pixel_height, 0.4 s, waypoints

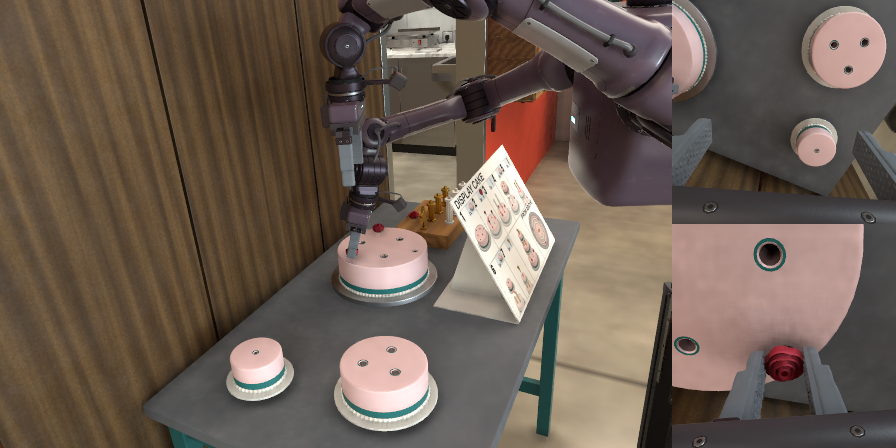R -15 584 1159, -25 97 5, -16 1 -99, 28. L 2 297 910, 0 100 0, -16 0 -99, 110. Base. Camera 696, -4 40 91, 100 10 0

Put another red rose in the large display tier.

R352250109500500500516 L352166399 B500500500
